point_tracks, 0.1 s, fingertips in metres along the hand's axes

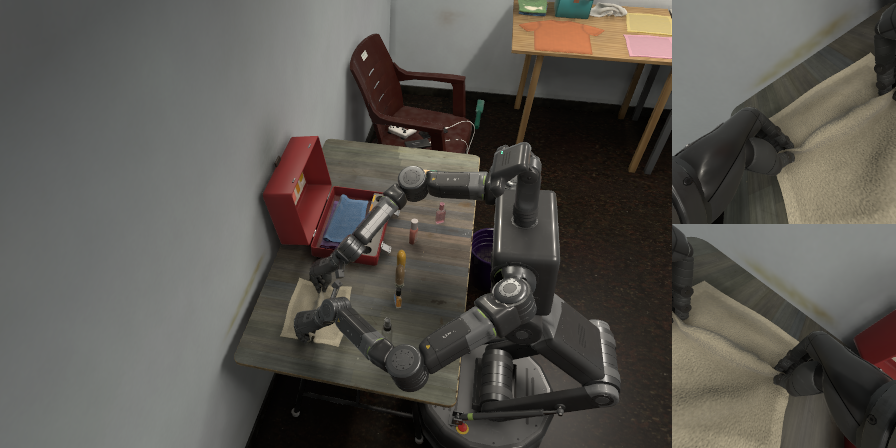R -51 226 1920, 2 77 63, -98 -12 17, 0, tips 16 38 125, 22 53 126, 3 53 125, -13 47 122, -28 49 109. L -88 350 1797, 6 63 78, 98 12 -17, 0, tips 15 -36 125, 22 -52 126, 3 -50 125, -13 -47 122, -28 -49 110. Base. Camera 2257, -4 -71 -71
0: (319.1, 262.6, 1.844)
1: (323.1, 287.9, 1.918)
2: (317.6, 287.2, 1.922)
3 thumb: (0.016, 0.038, 0.125)
4 index: (0.022, 0.053, 0.126)
5 middle: (0.003, 0.053, 0.125)
6 ring: (-0.013, 0.047, 0.122)
7 little: (-0.028, 0.049, 0.109)
10: (304.6, 311.3, 1.704)
11: (311.3, 330.2, 1.796)
12: (305.3, 329.3, 1.799)
13 thumb: (0.015, -0.036, 0.125)
14 index: (0.022, -0.052, 0.126)
15 middle: (0.003, -0.050, 0.125)
16 ring: (-0.013, -0.047, 0.122)
17 little: (-0.028, -0.049, 0.110)
base: (0.000, 0.000, 0.000)

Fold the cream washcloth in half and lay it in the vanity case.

0: (319.3, 263.4, 1.848)
1: (323.4, 288.6, 1.923)
2: (317.9, 287.9, 1.926)
3 thumb: (0.022, 0.084, 0.098)
4 index: (0.018, 0.024, 0.111)
5 middle: (0.005, 0.041, 0.119)
6 ring: (-0.013, 0.048, 0.122)
10: (304.6, 312.0, 1.706)
11: (311.3, 330.9, 1.797)
12: (305.4, 330.0, 1.800)
13 thumb: (0.021, -0.081, 0.098)
14 index: (0.018, -0.025, 0.112)
15 middle: (0.005, -0.039, 0.119)
16 ring: (-0.013, -0.048, 0.122)
